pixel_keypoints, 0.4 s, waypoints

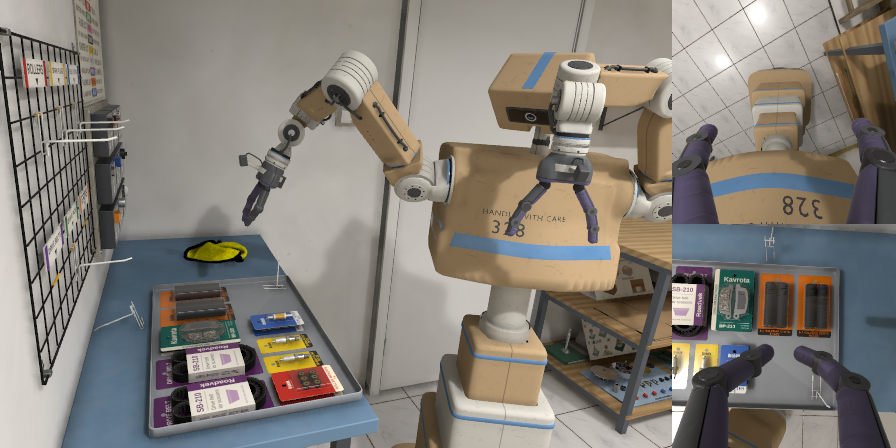R -220 -15 1142, -47 88 10, -35 -29 89, 18, tips 0 -18 146, 0 17 147. L 402 16 854, -6 96 28, -99 -9 7, 126, tips 0 75 146, 0 -74 147. Base. Camera 566, 7 -96 -28

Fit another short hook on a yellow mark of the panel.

R440451567432519576429511579t500500500i500501500 L726416500 B500500500
